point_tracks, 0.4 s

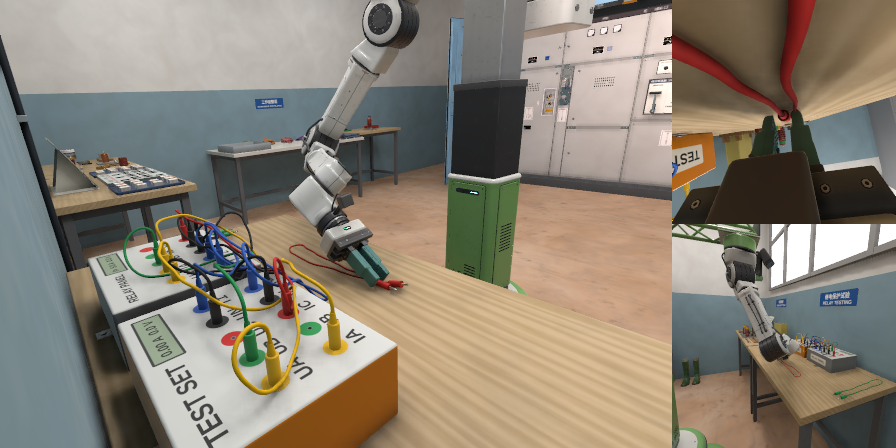R 78 100 693, 60 69 -41, 73 -25 64, 18. Base. Camera 335, -6 -95 -31
0: (338.3, 231.1, 0.742)
1: (369.0, 278.1, 0.681)
2: (382.1, 271.2, 0.705)
base: (0.000, 0.000, 0.000)

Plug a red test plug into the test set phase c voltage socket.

0: (339.2, 231.1, 0.739)
1: (373.2, 276.7, 0.684)
2: (380.2, 273.0, 0.697)
